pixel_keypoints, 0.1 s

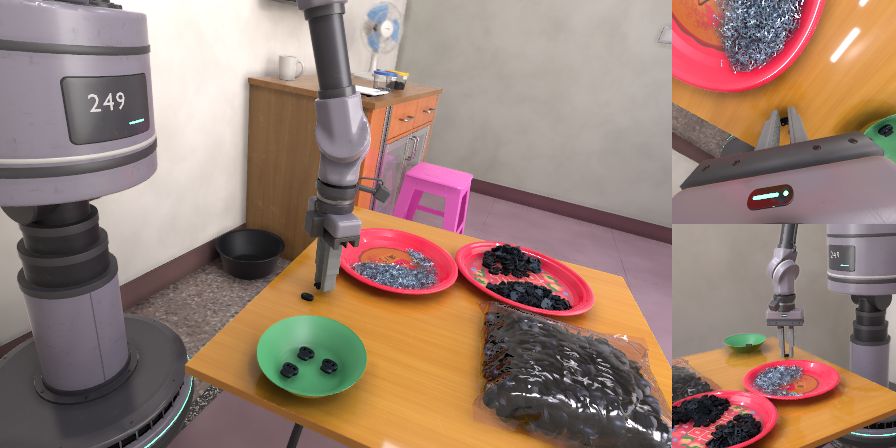R -20 102 718, -12 90 43, 45 43 -78, 16. Camera 426, 12 -90 -43

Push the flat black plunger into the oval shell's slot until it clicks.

R494492502482577491489585513
